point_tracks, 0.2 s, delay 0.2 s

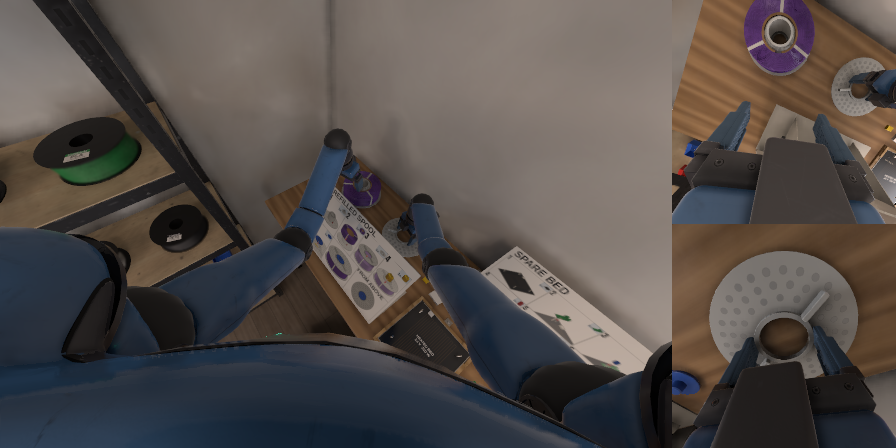R 307 47 987, 0 53 85, -35 -79 50, 80. L 47 -162 846, 19 31 93, 78 53 -33, 92. Base. Camera 1728, 0 -53 -85
0: (412.4, 218.7, 0.886)
1: (410.4, 243.2, 0.962)
2: (399.0, 224.6, 1.012)
10: (342.5, 162.0, 0.734)
11: (359.6, 187.0, 0.827)
12: (335.9, 173.3, 0.865)
base: (0.000, 0.000, 0.000)

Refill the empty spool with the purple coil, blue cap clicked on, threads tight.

0: (413.4, 210.1, 0.866)
1: (412.0, 233.4, 0.948)
2: (398.6, 219.6, 0.986)
10: (342.4, 162.0, 0.734)
11: (359.5, 187.0, 0.827)
12: (335.8, 173.3, 0.865)
